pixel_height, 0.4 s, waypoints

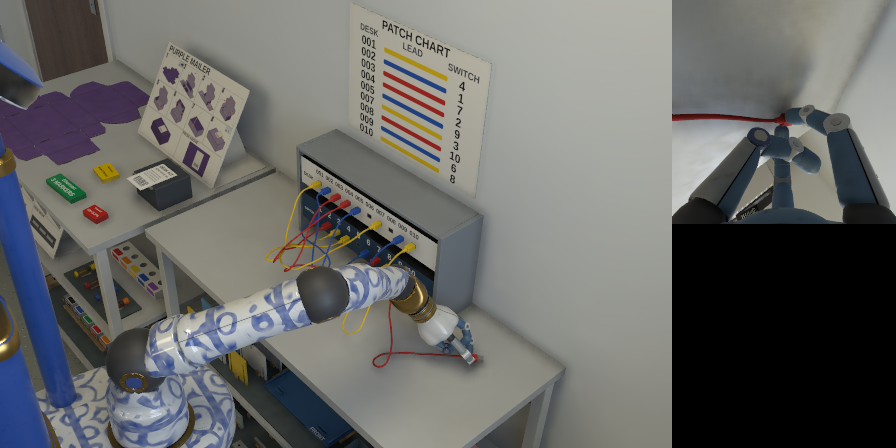R 286 1273 1250, 64 76 -7, 76 -65 -8, 20, tips 0 28 100, 12 3 143, -12 4 142. Base. Camera 1291, 0 59 80, 100 0 0

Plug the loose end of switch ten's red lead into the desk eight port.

R460324094500487500485t500500500i486499493m514497493 B500500500
